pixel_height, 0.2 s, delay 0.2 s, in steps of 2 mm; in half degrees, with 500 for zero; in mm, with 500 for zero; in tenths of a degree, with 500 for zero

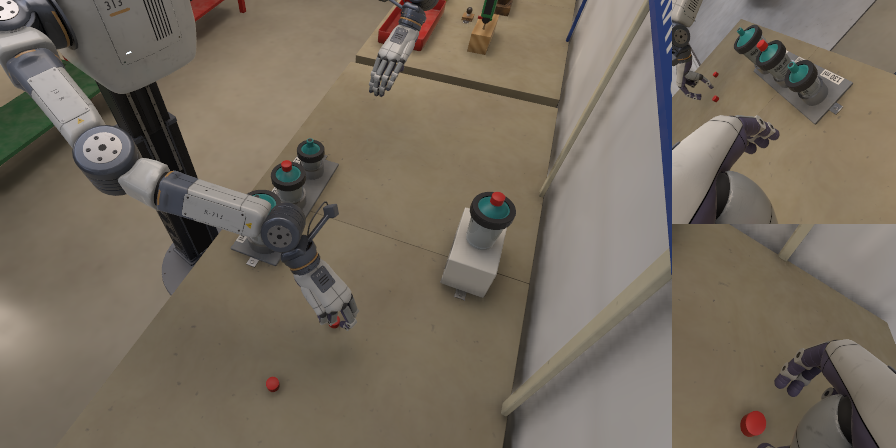R -9 767 391, 0 100 0, 73 0 -69, 52, tips 15 13 124, 24 80 125, 7 80 125, -10 40 66, -21 39 59. L 138 638 1017, 0 100 0, 62 0 78, 96, tips 15 20 118, 21 -114 120, 4 -115 121, -12 -115 117, -28 -112 97. Base. Camera 1731, 0 78 63, 100 1 0

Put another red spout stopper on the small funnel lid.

R333315466500500500488t500507500i500493500m500494500r500500500l500500499 L387079546500500500499t500500500i500500500m500500500r500500500l500500501 B500500500
